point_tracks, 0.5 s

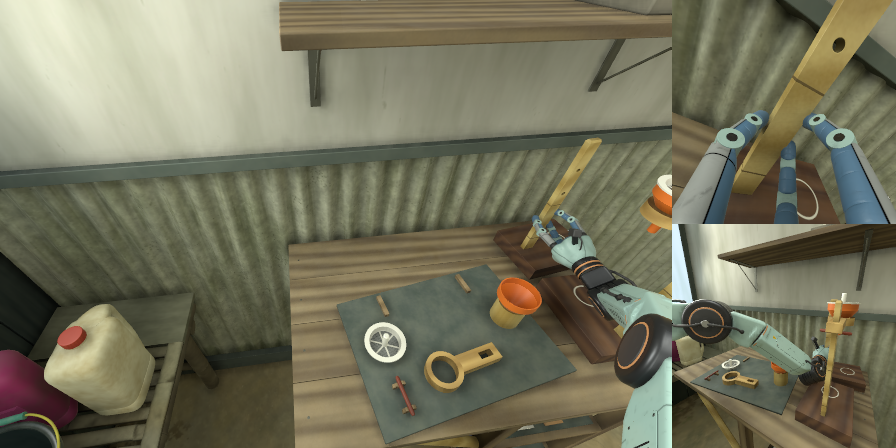R 591 -8 859, -10 -70 71, 100 -6 8, 36, tips 0 -27 155, 23 16 154, -17 16 153. Base. Head 16 43. Camera 738, 0 -73 -68
0: (575.0, 253.4, 0.774)
1: (537.5, 220.9, 0.857)
2: (556.5, 219.7, 0.861)
3: (0.000, -0.027, 0.155)
4: (0.023, 0.016, 0.154)
5: (-0.017, 0.016, 0.153)
base: (0.000, 0.000, 0.000)
head: (0.282, 0.749)

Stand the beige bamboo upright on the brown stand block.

0: (573.6, 255.3, 0.779)
1: (539.0, 222.7, 0.863)
2: (552.9, 221.8, 0.866)
3: (0.000, -0.007, 0.149)
4: (0.016, 0.004, 0.150)
5: (-0.015, 0.004, 0.151)
head: (0.281, 0.752)
